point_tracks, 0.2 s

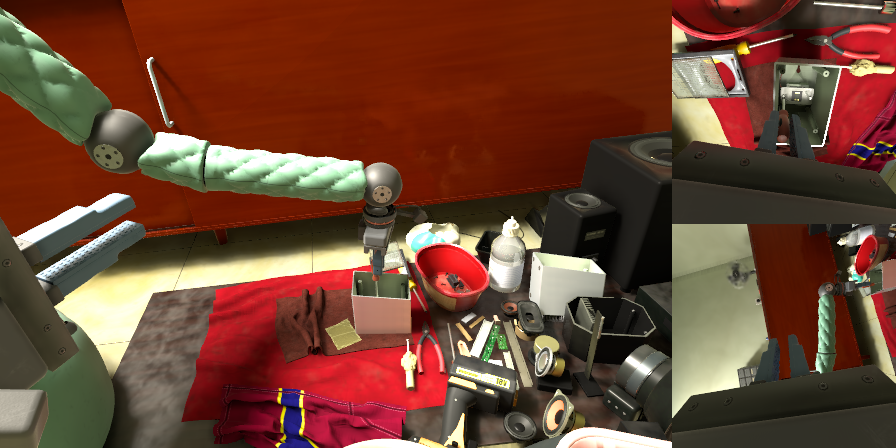R -165 -2 323, 46 -50 73, 10 85 52, 14. L 97 96 968, 4 84 54, -25 53 -81, 16. Camera 749, -10 -85 -52
0: (-63.7, 328.7, 0.235)
1: (109.2, 200.7, 0.314)
2: (125.7, 239.0, 0.331)
10: (378.5, 220.8, 0.904)
11: (376.5, 270.2, 0.954)
12: (379.2, 260.6, 0.983)

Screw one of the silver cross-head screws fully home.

0: (-63.3, 328.7, 0.235)
1: (109.4, 200.7, 0.314)
2: (125.8, 239.0, 0.332)
10: (378.3, 219.5, 0.907)
11: (379.0, 268.0, 0.959)
12: (376.9, 261.1, 0.981)
